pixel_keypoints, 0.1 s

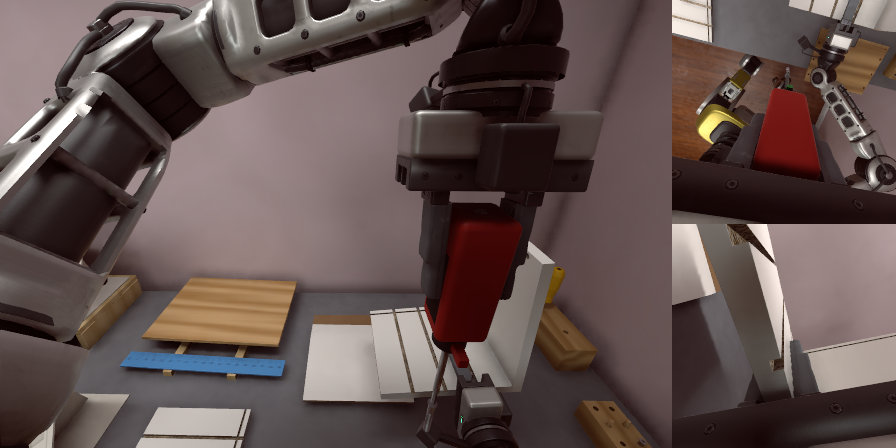R 214 243 524, 1 -45 90, -12 -89 -44, 15. L 101 43 223, -1 96 29, 100 1 -1, 42. Base. Head 31 27. Camera 1370, 0 -89 -45

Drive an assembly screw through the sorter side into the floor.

R646801496618700490616689502 L653334494661581495594580495 B500500500
